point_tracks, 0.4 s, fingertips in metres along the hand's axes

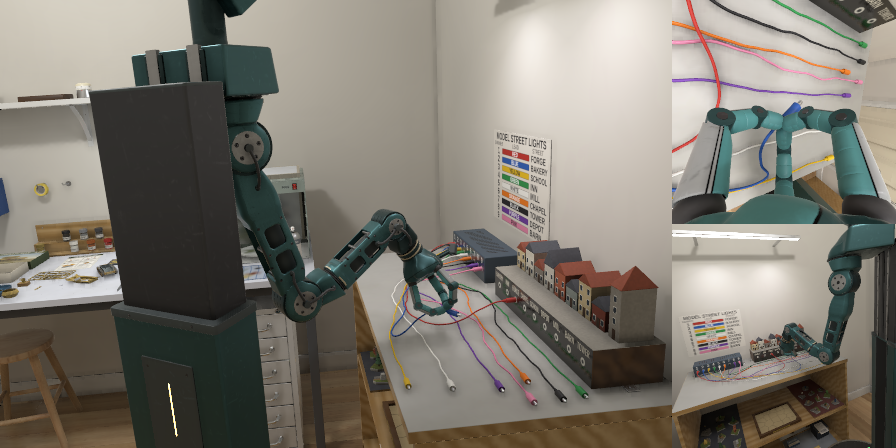R 256 200 1252, 48 84 -24, -37 -6 -93, 1, tips 0 -9 137, 5 3 135, -9 5 136. Base. Camera 572, -7 -97 -24
0: (419.8, 265.2, 1.281)
1: (447.8, 310.1, 1.262)
2: (446.1, 310.9, 1.242)
3 thumb: (0.000, -0.009, 0.137)
4 index: (0.005, 0.003, 0.135)
5 middle: (-0.009, 0.005, 0.136)
base: (0.000, 0.000, 0.000)

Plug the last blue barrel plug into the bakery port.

0: (427.2, 256.6, 1.344)
1: (457.3, 295.3, 1.345)
2: (458.9, 295.8, 1.326)
3 thumb: (0.000, 0.000, 0.130)
4 index: (-0.004, -0.003, 0.127)
5 middle: (0.003, -0.002, 0.126)
